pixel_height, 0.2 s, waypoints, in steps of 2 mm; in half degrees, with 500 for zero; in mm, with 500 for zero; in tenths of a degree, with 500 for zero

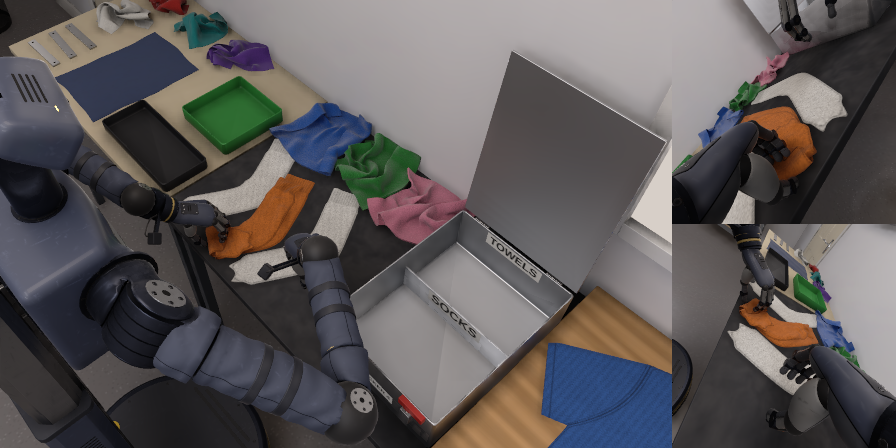R -95 1158 765, 0 100 0, -37 0 93, 53, tips 15 13 124, 21 81 125, 4 81 125, -12 81 122, -27 82 109. L -319 1242 914, 14 99 3, -96 15 -25, 30, tips 15 -24 125, 21 -69 125, 4 -69 125, -12 -70 122, -28 -71 109. Base. Camera 2062, -1 79 61, 100 1 0

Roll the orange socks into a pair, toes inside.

R298270452500500500499t500500500i500500500m500499500r500500499l500499500 L212239409500500501490t500494500i500504500m500504500r500505500l500505500 B500500500
